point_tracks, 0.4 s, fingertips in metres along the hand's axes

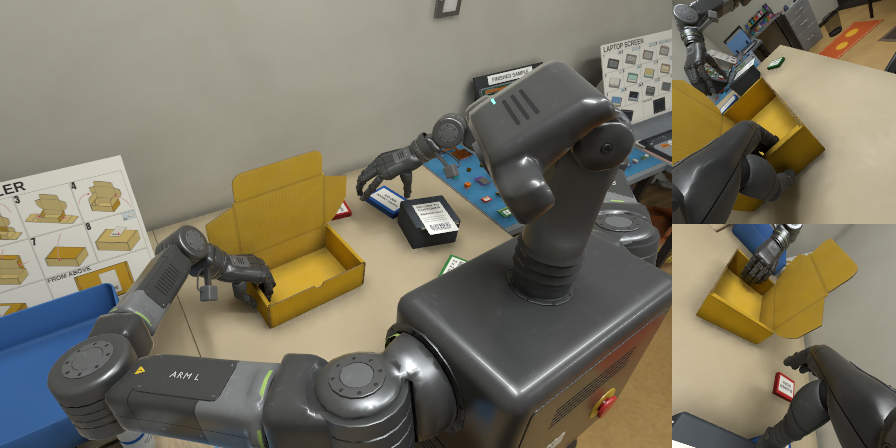R 120 -73 1122, -16 61 77, -97 3 -22, 96, tips 15 -12 123, 21 103 125, 4 106 125, -13 107 122, -27 103 103. L -167 166 972, 5 74 67, -90 32 -28, 4, tips 16 -38 123, 21 -58 126, 4 -56 125, -12 -55 121, -27 -54 110. Base. Camera 1566, 2 -76 -65
0: (396.7, 158.4, 1.030)
1: (405.8, 193.3, 1.136)
2: (361.1, 193.8, 1.109)
3 thumb: (0.015, -0.012, 0.123)
4 index: (0.021, 0.103, 0.125)
5 middle: (0.004, 0.106, 0.125)
6 ring: (-0.013, 0.107, 0.122)
7 little: (-0.027, 0.103, 0.103)
10: (246.6, 262.2, 0.891)
11: (251.6, 302.4, 0.969)
12: (262.2, 298.3, 0.975)
13 thumb: (0.016, -0.038, 0.123)
14 index: (0.021, -0.058, 0.126)
15 middle: (0.004, -0.056, 0.125)
16 ring: (-0.012, -0.055, 0.121)
17 little: (-0.027, -0.054, 0.110)
base: (0.000, 0.000, 0.000)

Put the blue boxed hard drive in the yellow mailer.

0: (403.2, 154.4, 1.096)
1: (406.2, 181.3, 1.215)
2: (369.5, 190.9, 1.168)
4 index: (0.021, 0.106, 0.124)
7 little: (-0.028, 0.105, 0.103)
10: (246.5, 262.3, 0.891)
11: (252.4, 302.2, 0.969)
12: (261.3, 298.7, 0.975)
13 thumb: (0.017, -0.057, 0.115)
14 index: (0.020, -0.040, 0.118)
15 middle: (0.004, -0.052, 0.123)
16 ring: (-0.012, -0.053, 0.120)
17 little: (-0.027, -0.053, 0.110)
